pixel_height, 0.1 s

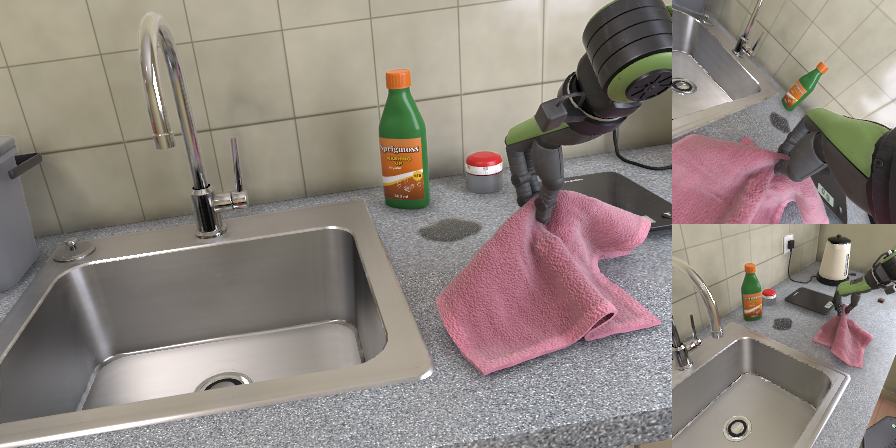R 196 281 628, 4 99 11, -35 -9 93, 0, tips 15 37 125, 21 51 126, 3 51 125, -13 47 122. Camera 400, -5 40 92, 99 12 0

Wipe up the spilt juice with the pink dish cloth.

R520169155507515501500t507546471i497471484m502487492r500500499
